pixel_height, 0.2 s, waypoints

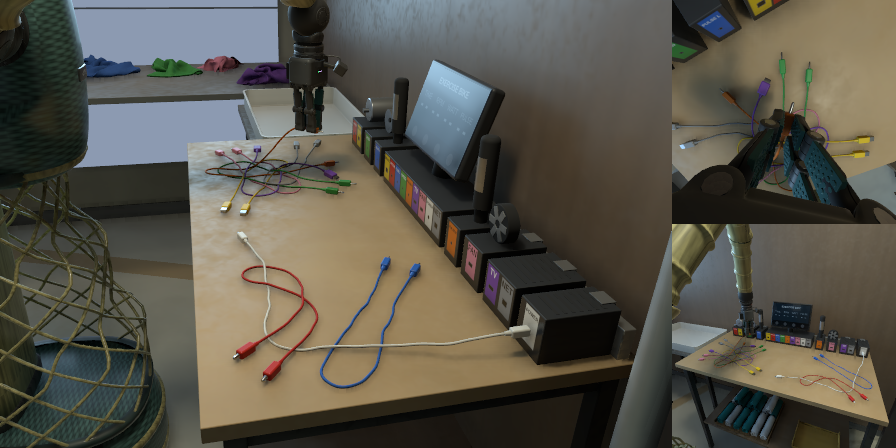R -54 379 1325, 0 100 0, -49 0 -87, 12. Base. Camera 523, 1 43 90, 100 -2 0

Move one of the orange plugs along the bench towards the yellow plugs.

R304131136499541500488 B500500500
